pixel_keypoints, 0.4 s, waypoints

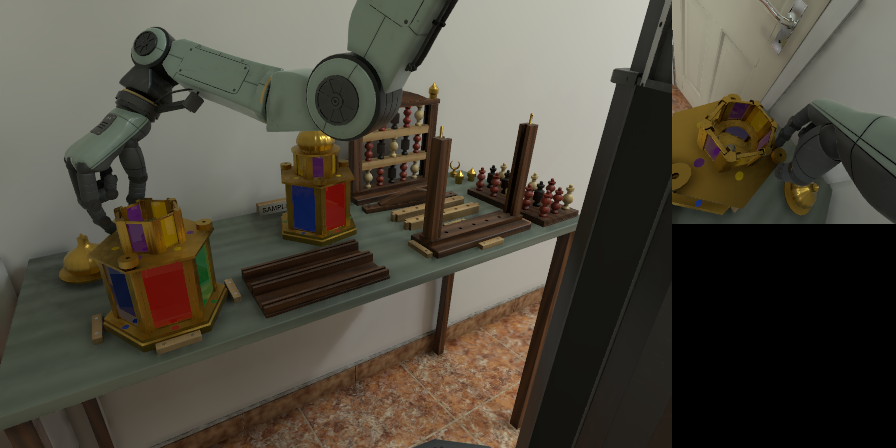R -344 -12 648, -1 91 42, -66 31 -68, 13, tips 10 33 149, 31 77 151, 8 54 84, -13 50 75. Base. Camera 423, -1 -90 -43

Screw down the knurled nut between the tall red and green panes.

R267376500291485493278490507t500517499i502484498m500500500r500500500 B500500500
